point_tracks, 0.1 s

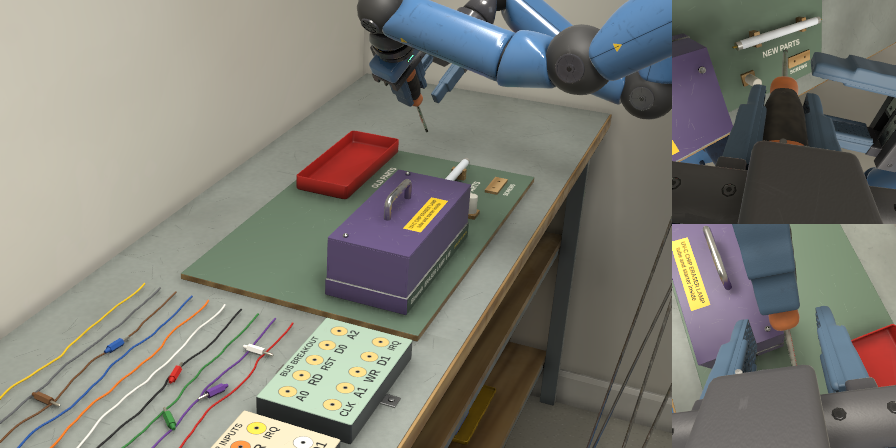R 154 -239 1834, -59 79 -16, -76 -47 46, 50. L 129 -230 1801, 27 45 86, 58 -78 23, 30. Base. Camera 873, 2 -89 -45
0: (462.7, 32.8, 1.853)
1: (439.7, 93.8, 1.818)
2: (407.6, 77.4, 1.850)
10: (395.2, 47.0, 1.699)
11: (418.7, 77.5, 1.807)
12: (402.1, 99.4, 1.796)
base: (0.000, 0.000, 0.000)

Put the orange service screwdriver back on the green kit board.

0: (456.5, 41.3, 1.850)
1: (433.3, 102.5, 1.814)
2: (401.3, 86.0, 1.846)
10: (395.1, 47.1, 1.699)
11: (413.7, 83.9, 1.804)
12: (407.0, 92.8, 1.799)
